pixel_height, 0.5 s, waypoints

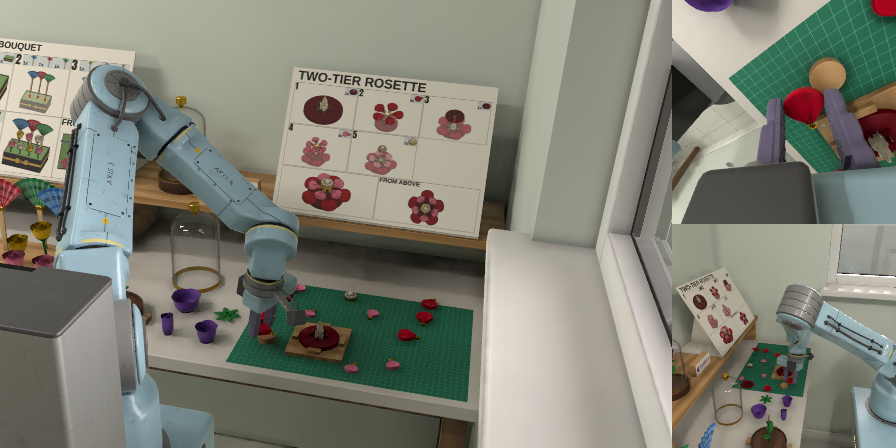R -105 727 1106, -14 99 7, 55 2 83, 32. Camera 775, 2 42 91, 100 -5 0

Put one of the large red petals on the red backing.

R282314052501579496491
